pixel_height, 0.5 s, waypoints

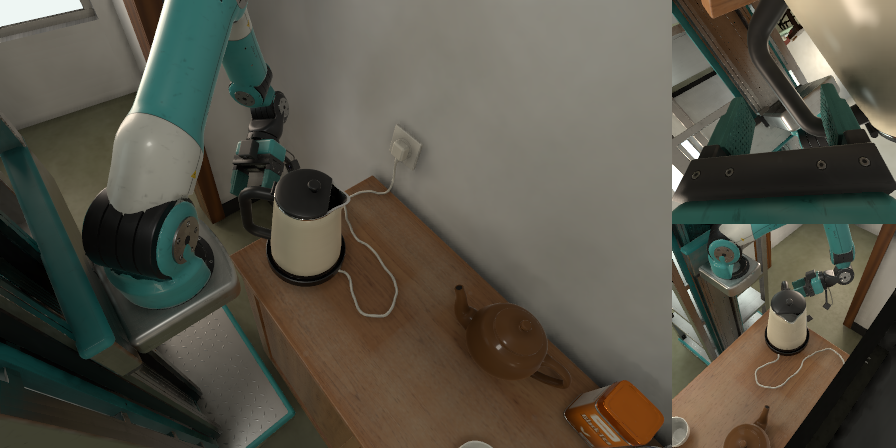R -129 594 492, -12 41 -90, 87 -40 -30, 68. Camera 737, 6 82 57, 100 -7 0

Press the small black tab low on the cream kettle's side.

R279191097531492475447
